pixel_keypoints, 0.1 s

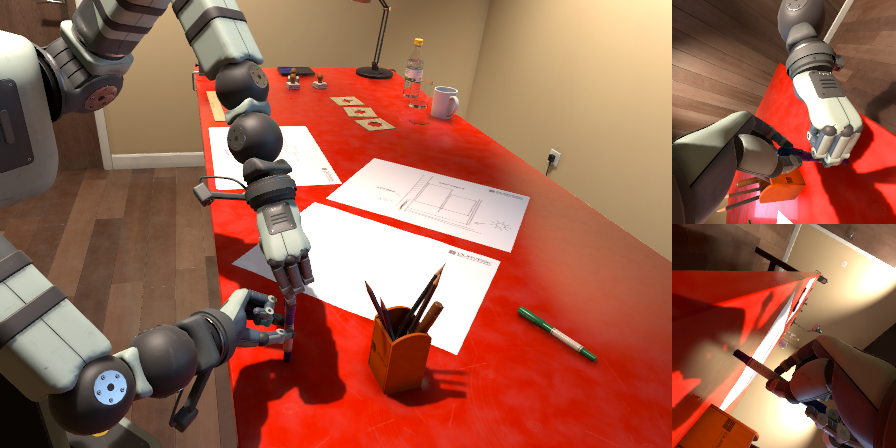R -69 138 670, 82 24 52, -35 -51 78, 2, tips 13 29 104, 13 49 105, 6 37 56, -9 35 49. L -60 89 642, 15 86 49, -29 -43 85, 3, tips 12 -28 105, 13 -51 106, 5 -37 62, -8 -34 55. Camera 525, 7 -86 -50

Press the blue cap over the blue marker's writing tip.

R362633500450658503446645497t501505499i501495498m500500500r500500499 L432480500451595497454608503t502489496i502511496m500500497r500500497
